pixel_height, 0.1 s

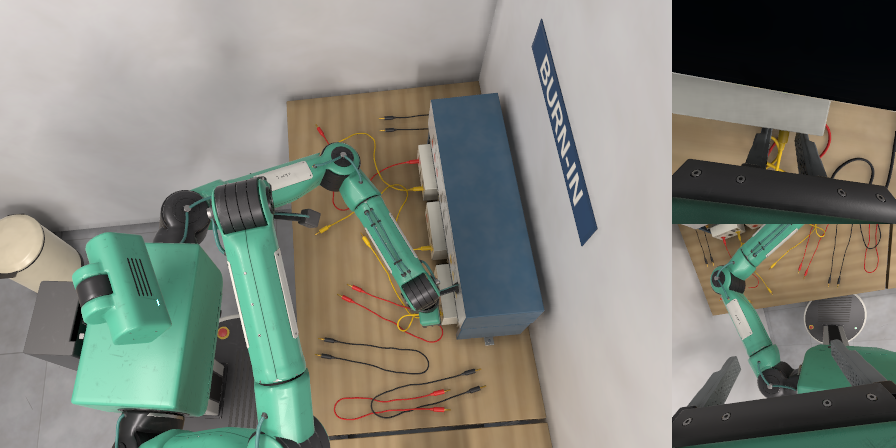R -194 961 403, -2 97 26, 6 26 -96, 110. L 143 1570 395, 23 97 0, 7 -1 -100, 28. Base. Camera 1611, -7 92 39, 100 8 0

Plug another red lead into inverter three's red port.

R266224650 L433311044 B500500500
